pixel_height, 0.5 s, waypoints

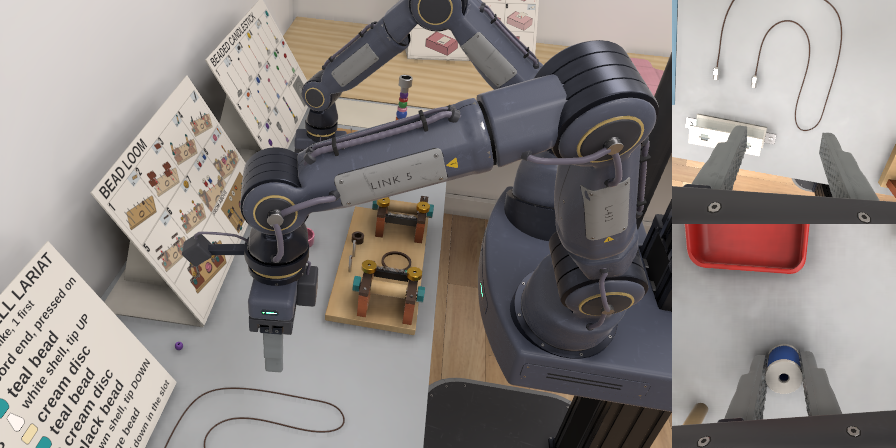R -4 791 1165, 0 100 0, 100 0 -3, 27. L -47 581 507, -1 100 0, 6 0 100, 60. Base. Camera 813, 3 62 79, 100 -4 0

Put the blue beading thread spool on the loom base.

R328185063500480500473 L278338232 B500500500
